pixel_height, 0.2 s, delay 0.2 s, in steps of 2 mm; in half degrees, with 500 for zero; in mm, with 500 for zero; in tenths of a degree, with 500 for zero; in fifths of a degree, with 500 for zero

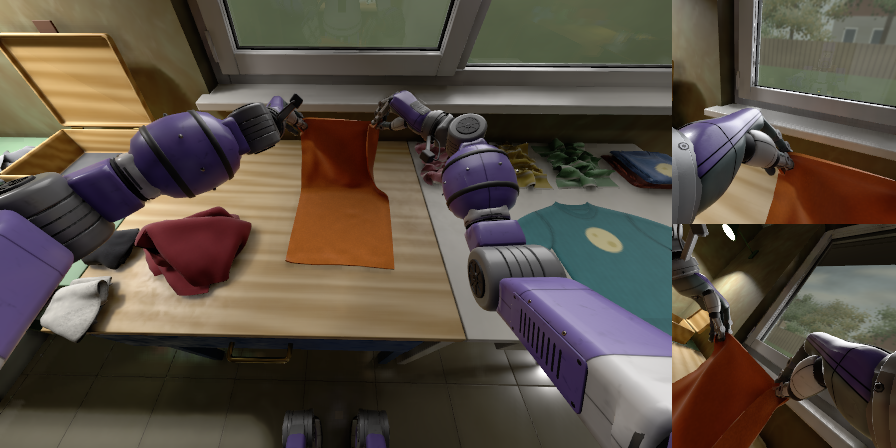R 109 306 570, -52 65 56, -44 -76 48, 0, tips 13 39 125, 20 50 125, 4 53 127, -12 45 120. L -89 306 561, 49 69 54, 52 26 -81, 0, tips 17 -43 126, 23 -57 127, 3 -51 126, -13 -47 122. Base. Head 0 53. Camera 1293, 0 79 61, 100 0 0

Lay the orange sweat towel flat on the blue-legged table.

R373125480501512500501t503523491i499489495m501492496 L302127480511506518500t501472489i497518493m501509495 B500500500
